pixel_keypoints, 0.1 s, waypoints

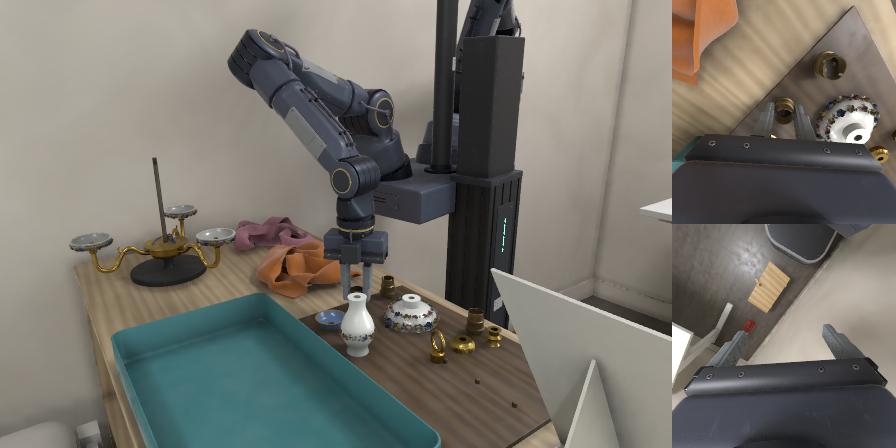R 542 -415 1593, 2 96 29, -96 -6 26, 110. L 39 131 905, 3 95 30, 96 6 -28, 27. Base. Camera 430, -2 -96 -29

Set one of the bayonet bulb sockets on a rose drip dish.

R664256500681312500641313500 L519496494525588498514587490 B500500500
